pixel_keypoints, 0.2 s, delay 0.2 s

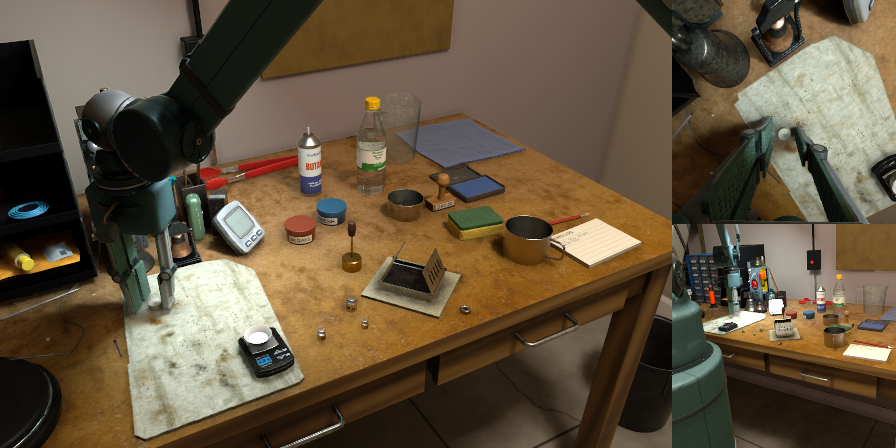R -306 115 991, 2 86 52, 99 7 -14, 39. Camera 1426, -1 -85 -52

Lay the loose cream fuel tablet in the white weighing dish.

R303510500306600498327603501
